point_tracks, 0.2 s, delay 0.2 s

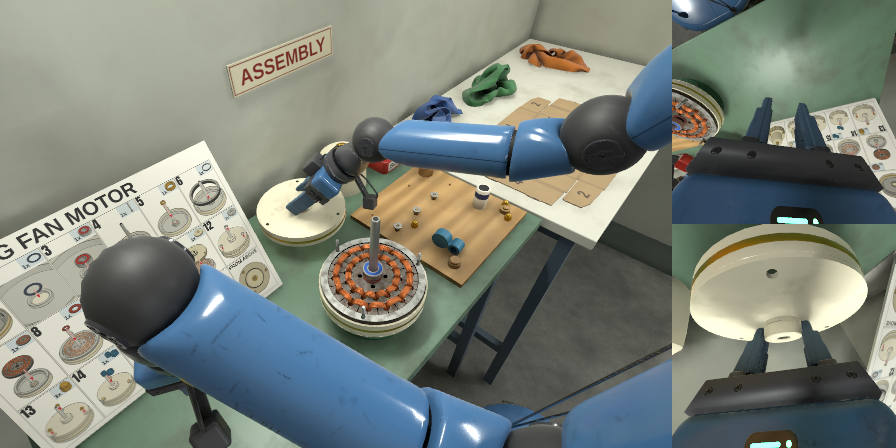R -75 -52 805, -63 40 67, -28 69 -67, 48. L -136 180 452, 0 60 80, -96 22 -17, 34. Base. Camera 618, -3 -71 -71
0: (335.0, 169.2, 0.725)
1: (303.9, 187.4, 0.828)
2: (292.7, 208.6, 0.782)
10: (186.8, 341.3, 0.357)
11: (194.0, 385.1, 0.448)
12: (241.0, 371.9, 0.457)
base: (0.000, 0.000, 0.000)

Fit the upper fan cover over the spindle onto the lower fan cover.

0: (351.2, 133.7, 0.644)
1: (309.5, 164.8, 0.735)
2: (304.8, 184.4, 0.695)
10: (187.3, 342.0, 0.355)
11: (194.3, 385.6, 0.447)
12: (241.4, 372.4, 0.456)
